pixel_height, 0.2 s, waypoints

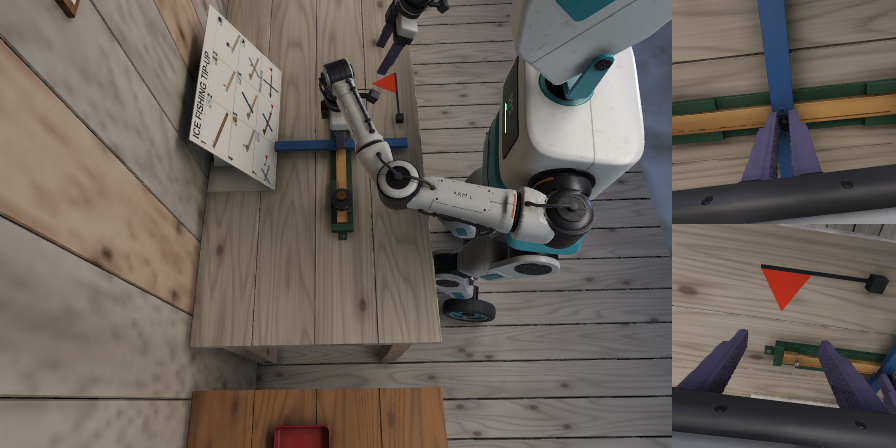R 95 951 908, -34 94 0, 0 0 -100, 89. L -27 1023 679, 0 100 0, 5 0 -100, 13. Base. Camera 1074, -4 92 38, 100 4 0

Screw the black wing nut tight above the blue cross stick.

R381056123 L339139049500552500487
